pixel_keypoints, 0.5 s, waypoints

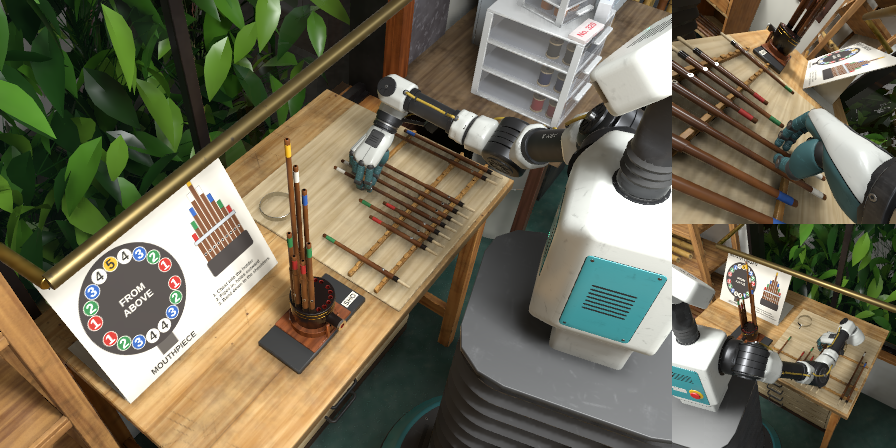R 81 -97 1537, -9 73 68, -60 51 -62, 10, tips 15 35 124, 24 59 125, 7 61 125, -10 40 63, -21 40 57. Base. Camera 1136, 0 -65 -76

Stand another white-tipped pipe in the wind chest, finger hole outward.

R539379500535436498530441502t500502501i500496501m500492500r500500503l500499503 B500500500
